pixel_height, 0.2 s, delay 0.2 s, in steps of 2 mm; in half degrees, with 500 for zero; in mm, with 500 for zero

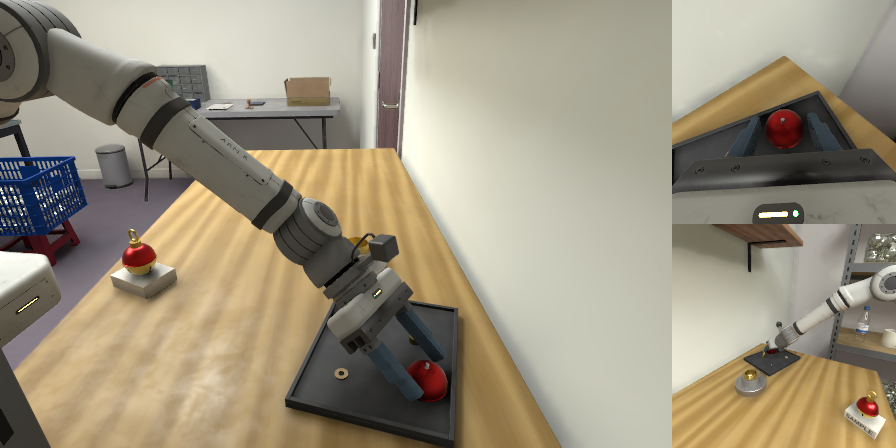R 102 370 357, 64 63 -44, -57 0 -82, 62. Camera 1272, -1 43 90, 100 1 0

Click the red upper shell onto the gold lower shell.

R422368451500500500478
